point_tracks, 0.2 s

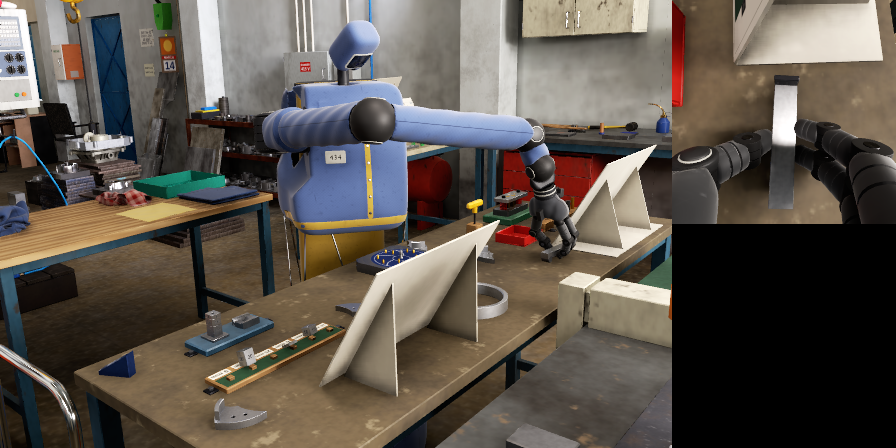R 629 69 1872, 31 84 45, 66 15 -73, 18, tips 0 -21 176, 15 19 178, -15 19 178. Base. Camera 1460, -4 -97 -25
0: (547.9, 211.6, 1.817)
1: (548.8, 245.8, 1.885)
2: (560.8, 248.1, 1.858)
3: (0.000, -0.021, 0.176)
4: (0.015, 0.019, 0.178)
5: (-0.015, 0.019, 0.178)
base: (0.000, 0.000, 0.000)

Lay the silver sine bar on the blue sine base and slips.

0: (548.0, 210.2, 1.816)
1: (551.2, 245.0, 1.878)
2: (558.5, 246.4, 1.862)
3: (0.000, 0.001, 0.167)
4: (0.015, 0.002, 0.172)
5: (-0.015, 0.003, 0.172)
